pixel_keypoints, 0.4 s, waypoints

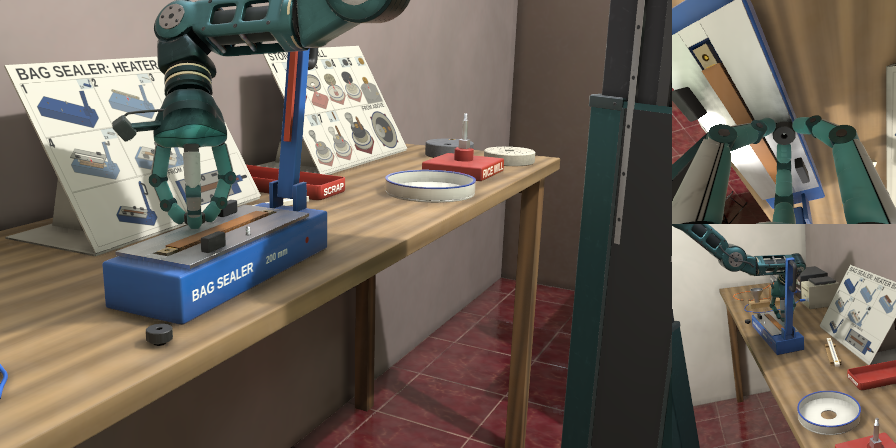R -186 -14 992, 0 97 26, -19 -25 95, 25, tips 0 -21 152, 18 11 153, -18 10 152. Base. Camera 326, 0 -97 -26

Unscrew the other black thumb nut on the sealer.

R354347499342488501374477498t500495500i504502500m496502500 B500500500
